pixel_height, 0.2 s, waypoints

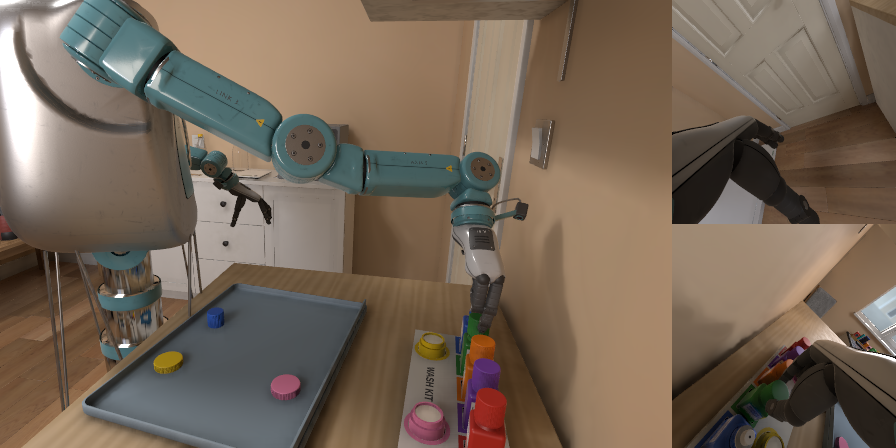R 225 301 537, 0 100 0, -15 0 -99, 14, tips 16 27 124, 16 66 125, 6 45 63. L -276 376 1274, 0 100 0, -93 0 -38, 96, tips 15 12 123, 21 -106 124, 4 -106 125. Base. Camera 419, 1 28 96, 100 -2 0

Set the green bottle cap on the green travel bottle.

R478317117500494500486t500502500i500497499m500500500 L250221044 B500500500
